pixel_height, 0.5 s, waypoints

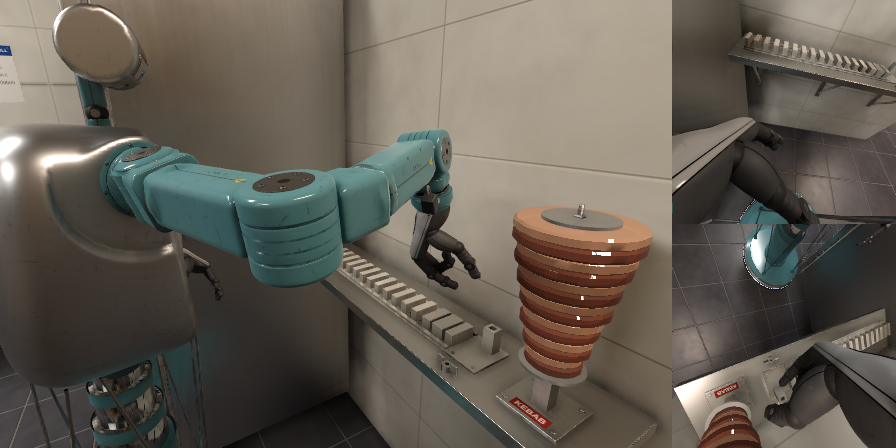R 205 271 535, 69 69 -22, -50 67 55, 18, tips 15 24 125, 15 71 126, 7 43 74. L -373 454 837, 32 65 -69, -59 -44 -68, 96, tips 15 12 123, 21 -106 124, 4 -106 125. Base. Camera 509, -1 31 95, 100 2 0

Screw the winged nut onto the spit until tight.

R447315150536554525501t500500500i500500500m500500500 L200292055500500500500
